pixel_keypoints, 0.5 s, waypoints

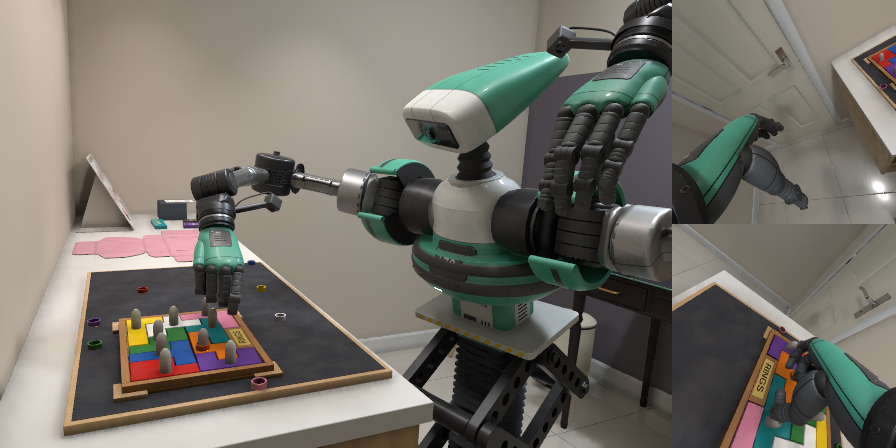R -174 143 811, -5 99 15, 32 16 -93, 20, tips 17 23 107, 17 71 108, 6 44 73, -10 40 65, -21 39 57. L 243 -28 492, -4 99 16, 77 -7 63, 96, tips 15 12 123, 21 -106 124, 4 -106 125, -13 -107 122, -28 -104 102. Base. Camera 348, 4 -99 -16

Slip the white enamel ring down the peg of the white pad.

R437519627433610619437619630t500500500i500499499m500500500r500500501l500500502 L759269501769454501714459501 B500500500
